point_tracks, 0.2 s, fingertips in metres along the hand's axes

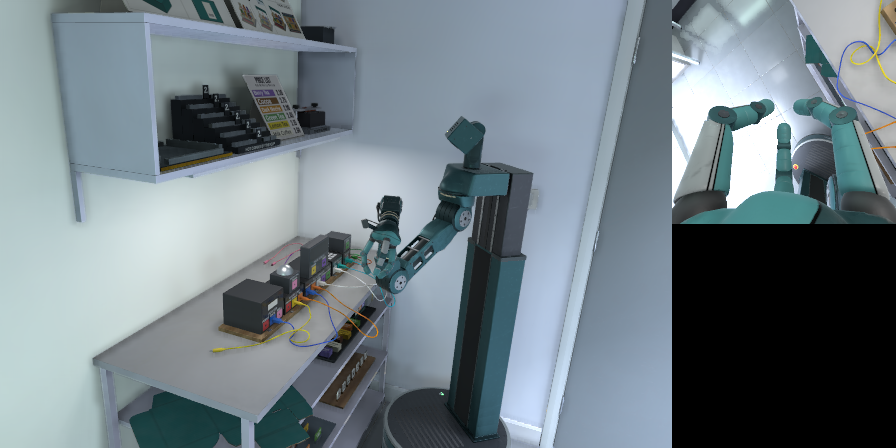R 119 143 1464, -30 93 -21, -12 19 98, 28, tips 0 -22 153, 19 11 152, -19 11 152. Base. Camera 1671, 4 -95 -30
0: (385.5, 233.1, 1.490)
1: (376.0, 269.6, 1.441)
2: (372.9, 271.0, 1.487)
3 thumb: (0.000, -0.022, 0.153)
4 index: (0.019, 0.011, 0.152)
5 middle: (-0.019, 0.011, 0.152)
base: (0.000, 0.000, 0.000)

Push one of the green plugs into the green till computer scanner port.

0: (385.1, 233.0, 1.491)
1: (375.6, 269.5, 1.441)
2: (372.5, 270.9, 1.488)
5 middle: (-0.020, 0.011, 0.152)
base: (0.000, 0.000, -0.070)
